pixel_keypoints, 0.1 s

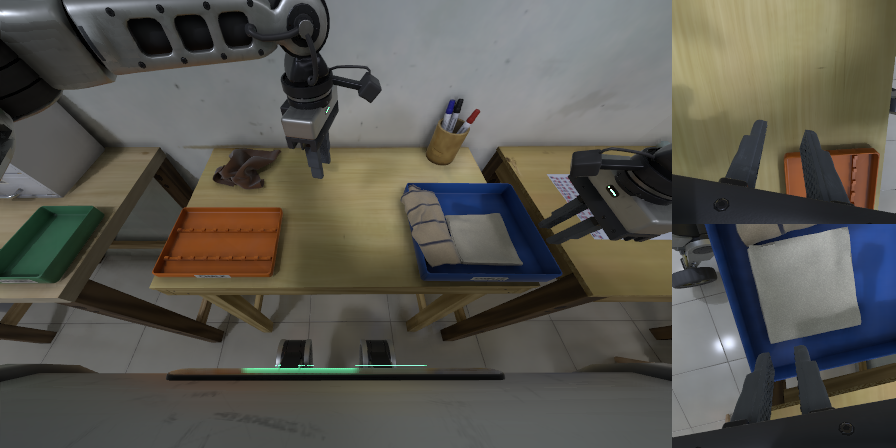R 375 11 385, -9 50 86, 1 -87 50, 20. L -28 -112 420, 7 56 82, -29 80 -52, 32. Base. Head 0 56. Camera 446, 0 -56 -83

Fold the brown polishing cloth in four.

L452302535459411529470386528 E499499
